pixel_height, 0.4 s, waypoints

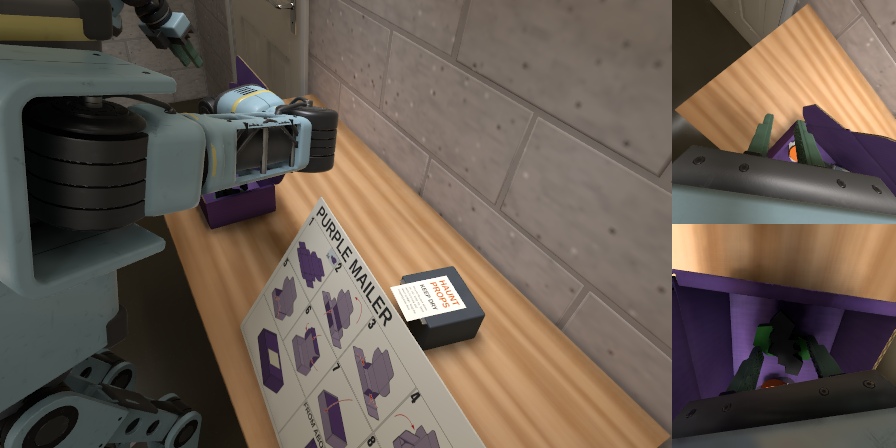R -212 643 812, 0 100 0, -65 0 -76, 60. L -327 425 1035, 33 88 34, 87 -14 -47, 30. Base. Camera 677, 4 67 74, 100 -6 0

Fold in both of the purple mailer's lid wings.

R230183058504499489500 L192060252500514505500 B500500500
